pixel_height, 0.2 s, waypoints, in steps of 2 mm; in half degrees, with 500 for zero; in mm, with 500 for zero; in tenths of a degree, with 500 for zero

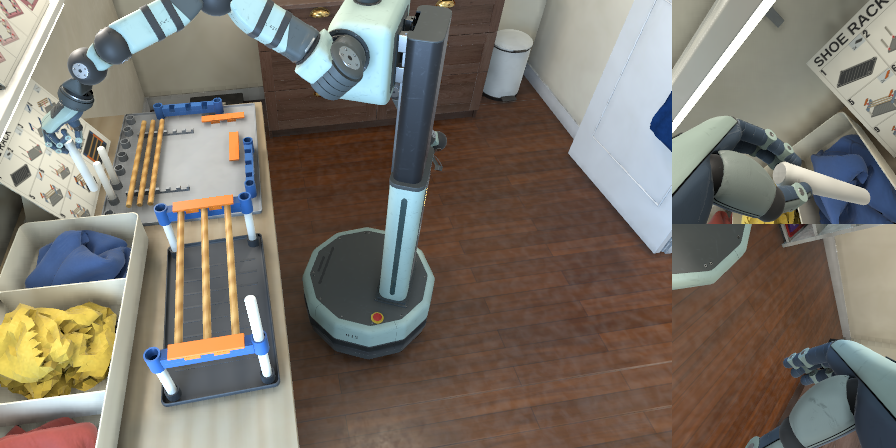R 313 1296 1503, 29 84 46, -96 25 15, 81, tips 13 -10 103, 18 89 104, 3 90 105, -11 90 102. L -580 687 861, 0 100 1, 93 -1 38, 13, tips 13 -27 104, 20 -52 105, 6 -53 105, -8 -35 47. Base. Camera 1854, 0 74 67, 100 0 0

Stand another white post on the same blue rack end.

R416163279 L072155590500492500487t501490497i499504499m500506498r500501501 B500500500
